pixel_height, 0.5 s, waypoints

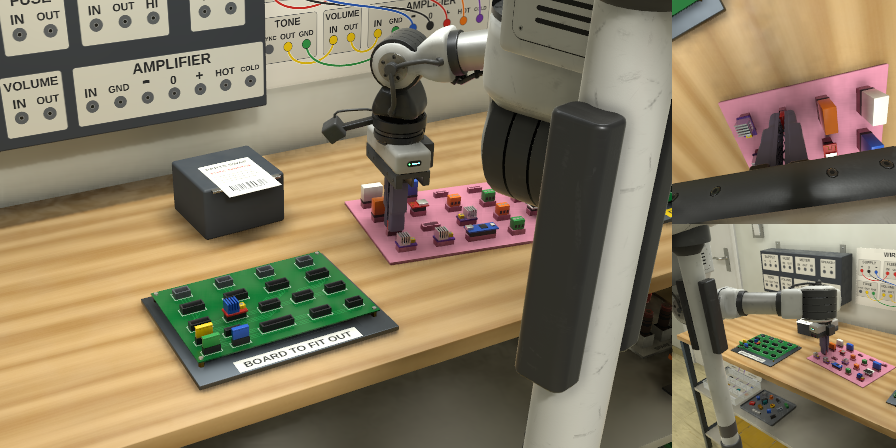R 88 600 1146, 0 100 0, -31 0 95, 4. Base. Camera 628, 1 47 88, 100 -2 0

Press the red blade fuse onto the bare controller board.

R389209046500500500496 B500500500
